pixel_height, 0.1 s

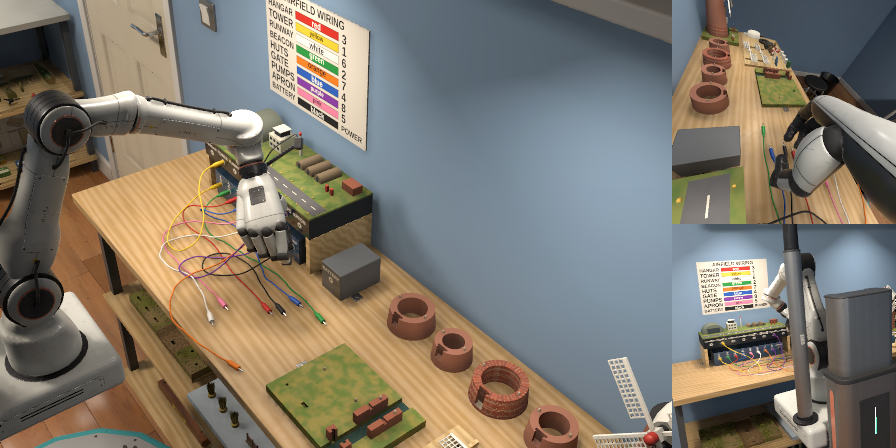R -104 1063 1353, 28 96 2, 6 1 -100, 15, tips 24 41 155, 24 93 157, 9 62 105, -14 57 94, -31 56 84. Base. Camera 1181, 0 59 81, 100 0 0

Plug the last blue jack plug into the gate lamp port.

R291272075499517499499t500500500i500500500m500500500r500500499l501500500 B500500500
